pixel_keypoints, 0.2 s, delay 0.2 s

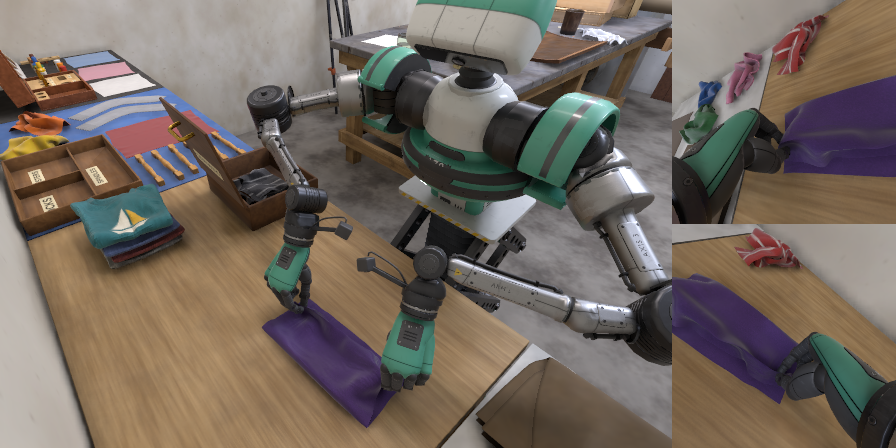R -71 167 774, 19 76 62, -61 59 -53, 0, tips 15 42 122, 17 54 124, 7 45 63, -10 43 56, -22 41 51. L 96 268 651, -1 77 63, 36 -59 72, 0, tips 14 -48 121, 17 -56 124, 7 -45 63, -11 -43 56, -22 -42 51. Base. Camera 641, 0 -78 -63

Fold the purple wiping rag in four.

R451557502470612503462626499t500488502i498509502m499498510r500498505l501498507 L563669500557720502553739497t501517503i499493501m500502510r500502506l501502507 B500500500
